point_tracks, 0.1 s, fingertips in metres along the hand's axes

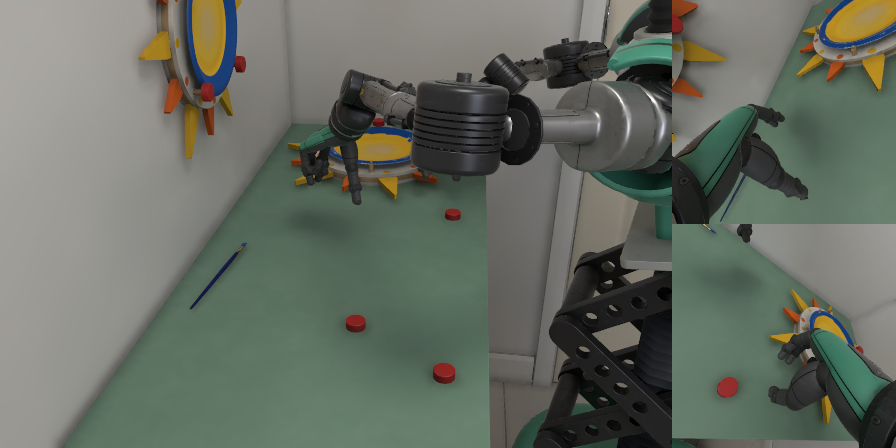R 204 -100 1350, 3 89 46, -91 -17 38, 43, tips 15 18 124, 23 76 125, 7 76 125, -10 40 66, -22 39 60. L -2 -64 1209, 3 89 46, 62 34 -71, 96, tips 15 12 123, 24 -106 124, 6 -106 125, -9 -40 66, -21 -39 60. Base. Camera 603, -3 -89 -46
0: (443.6, 111.8, 1.294)
1: (456.6, 173.8, 1.338)
2: (425.1, 169.1, 1.362)
3 thumb: (0.015, 0.018, 0.124)
4 index: (0.023, 0.076, 0.125)
5 middle: (0.007, 0.076, 0.125)
6 ring: (-0.010, 0.040, 0.066)
7 little: (-0.022, 0.039, 0.060)
10: (331.5, 119.8, 1.154)
11: (355.2, 196.8, 1.168)
12: (313.7, 176.3, 1.250)
13 thumb: (0.015, 0.012, 0.123)
14 index: (0.024, -0.106, 0.124)
15 middle: (0.006, -0.106, 0.125)
16 ring: (-0.009, -0.040, 0.066)
17 little: (-0.021, -0.039, 0.060)
base: (0.000, 0.000, 0.000)

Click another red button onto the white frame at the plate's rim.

0: (453.1, 121.9, 1.253)
1: (465.8, 186.0, 1.295)
2: (434.1, 180.0, 1.323)
4 index: (0.024, 0.076, 0.125)
5 middle: (0.007, 0.077, 0.126)
7 little: (-0.021, 0.040, 0.059)
10: (331.7, 119.6, 1.154)
11: (355.4, 196.6, 1.168)
12: (313.9, 176.1, 1.250)
14 index: (0.024, -0.106, 0.125)
15 middle: (0.007, -0.106, 0.125)
16 ring: (-0.010, -0.041, 0.066)
